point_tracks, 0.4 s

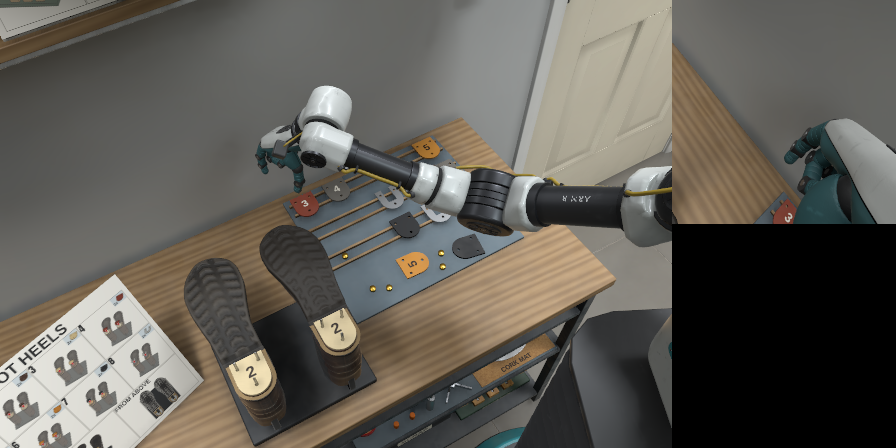R -109 -91 1195, -2 69 72, -79 -46 42, 47, tips 15 4 123, 15 89 124, 6 43 75, -10 41 66, -21 39 60. Base. Camera 1956, -7 -59 -81
0: (276.8, 127.7, 1.108)
1: (292.8, 184.1, 1.180)
2: (267.3, 169.7, 1.209)
3: (0.015, 0.004, 0.123)
4: (0.015, 0.089, 0.124)
5: (0.006, 0.043, 0.075)
6: (-0.010, 0.041, 0.066)
7: (-0.021, 0.039, 0.060)
base: (0.000, 0.000, 0.000)

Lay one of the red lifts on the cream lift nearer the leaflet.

0: (293.3, 98.0, 1.188)
1: (299.9, 154.2, 1.259)
2: (283.5, 135.5, 1.295)
4: (0.015, 0.090, 0.124)
6: (-0.010, 0.041, 0.067)
